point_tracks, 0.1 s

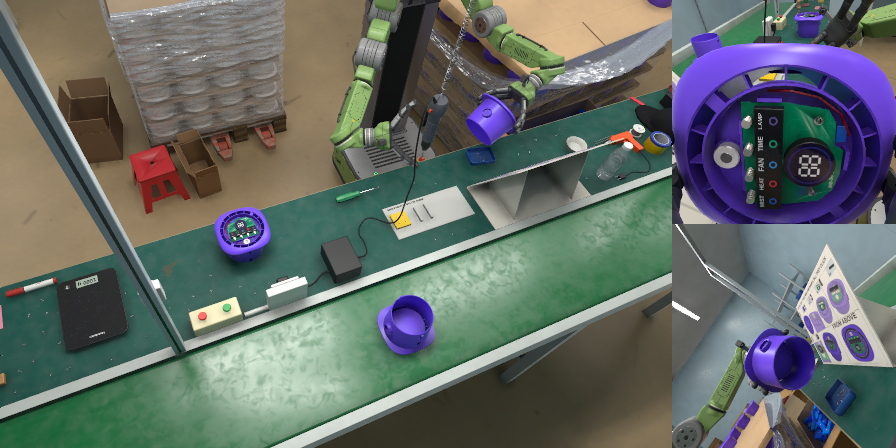R 275 -296 1642, 99 -4 -12, 8 93 37, 126, tips 18 -101 127, 18 102 129, -18 102 129, -18 -102 129. L 554 -374 1714, -74 67 3, -58 -67 47, 126, tips 19 83 140, 18 -84 139, -18 -84 139, -18 84 140. Base. Camera 1400, 8 -54 -84
0: (381.8, 135.4, 1.656)
1: (417.9, 110.9, 1.615)
2: (418.7, 154.8, 1.669)
3: (0.018, -0.101, 0.127)
4: (0.018, 0.102, 0.129)
5: (-0.018, 0.102, 0.129)
6: (-0.018, -0.102, 0.129)
10: (522.2, 91.0, 1.711)
11: (480.7, 102.8, 1.749)
12: (511.8, 126.7, 1.680)
13: (0.019, 0.083, 0.140)
14: (0.018, -0.084, 0.139)
15: (-0.018, -0.084, 0.139)
16: (-0.018, 0.084, 0.140)
base: (0.000, 0.000, 0.000)

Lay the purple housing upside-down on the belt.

0: (382.7, 136.5, 1.660)
1: (418.3, 111.7, 1.613)
2: (419.8, 154.5, 1.679)
4: (0.018, 0.102, 0.128)
10: (517.6, 93.8, 1.728)
11: (477.2, 102.0, 1.737)
12: (509.7, 125.8, 1.674)
13: (0.019, 0.046, 0.149)
14: (0.018, -0.023, 0.147)
15: (-0.018, -0.022, 0.147)
16: (-0.018, 0.024, 0.148)
